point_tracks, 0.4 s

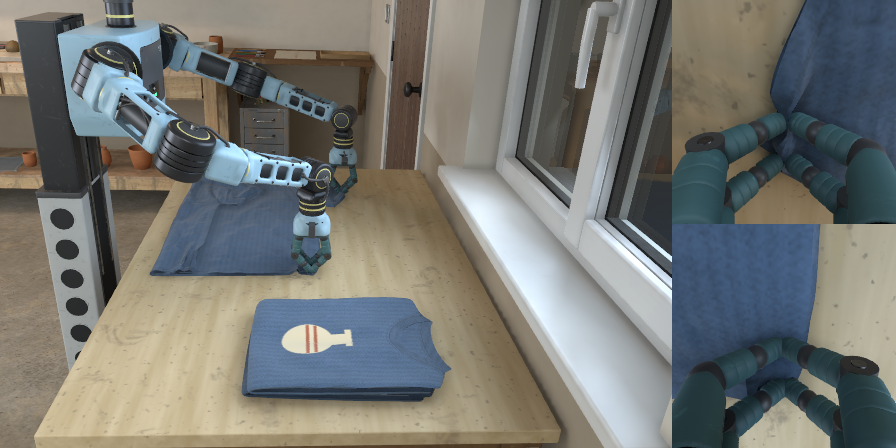R -58 93 1376, -4 91 41, 100 2 5, 0, tips 19 -6 128, 19 4 128, -19 5 128, -19 -4 128. L 17 -111 1833, -4 91 41, -100 -2 -5, 0, tips 19 10 129, 19 -6 128, -19 -8 129, -19 9 129. Base. Camera 1450, 3 -91 -41
0: (311.0, 215.9, 1.326)
1: (305.6, 263.1, 1.375)
2: (314.3, 263.3, 1.376)
3: (0.019, -0.006, 0.128)
4: (0.019, 0.004, 0.128)
5: (-0.019, 0.005, 0.128)
6: (-0.019, -0.004, 0.128)
10: (342.1, 149.7, 1.783)
11: (337.2, 187.0, 1.832)
12: (343.7, 187.1, 1.833)
13: (0.019, 0.010, 0.129)
14: (0.019, -0.006, 0.128)
15: (-0.019, -0.008, 0.129)
16: (-0.019, 0.009, 0.129)
base: (0.000, 0.000, 0.000)

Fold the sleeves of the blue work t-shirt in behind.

0: (311.0, 211.2, 1.321)
1: (305.5, 258.7, 1.370)
2: (314.2, 258.9, 1.371)
3: (0.019, 0.001, 0.125)
4: (0.019, -0.007, 0.121)
5: (-0.019, -0.008, 0.121)
6: (-0.019, 0.008, 0.121)
10: (342.1, 150.6, 1.784)
11: (337.2, 187.8, 1.833)
12: (343.7, 187.9, 1.834)
13: (0.019, -0.013, 0.115)
14: (0.019, 0.026, 0.104)
15: (-0.019, 0.025, 0.104)
16: (-0.019, -0.024, 0.105)
